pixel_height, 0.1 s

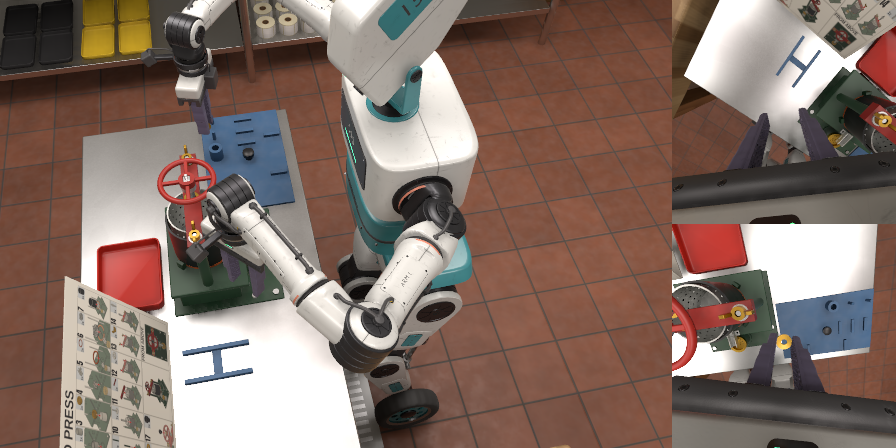R -279 1110 1049, 1 100 0, 10 0 100, 22. L -155 1105 641, 0 100 0, -83 0 56, 47. Base. Camera 1409, 1 82 57, 100 -1 0

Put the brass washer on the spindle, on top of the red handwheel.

R198128329500482500493 L245280304500500500500
